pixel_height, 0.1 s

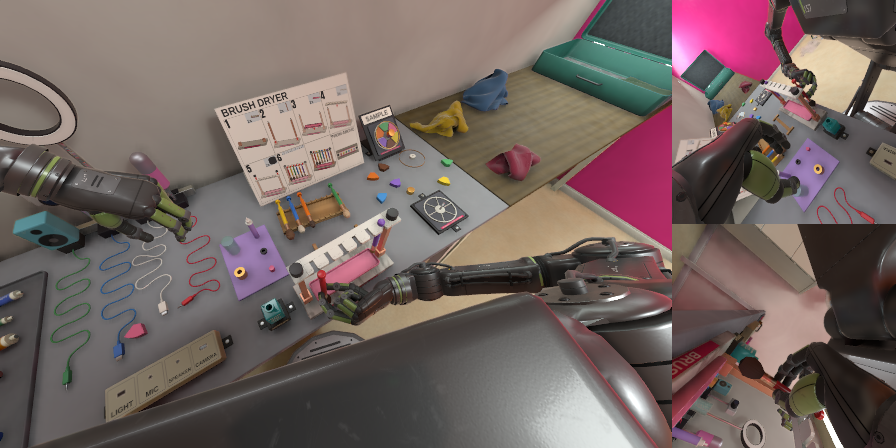R -21 500 149, -92 1 40, -40 -3 -92, 8, tips 15 35 124, 24 58 125, 6 58 125, -10 43 56, -22 42 51. L -306 342 205, 1 100 1, -99 1 -16, 42, tips 15 -18 124, 24 -75 125, 6 -76 126, -10 -40 66, -22 -39 59. Base. Head -16 56. Camera 624, 0 83 55, 100 0 0

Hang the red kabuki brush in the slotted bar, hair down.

R326291125500500500492t501511496i499495498m500494497r500500500l501499500 L163233282500500500499t500500500i500500500m500500500r500500500l500500500 B500500500
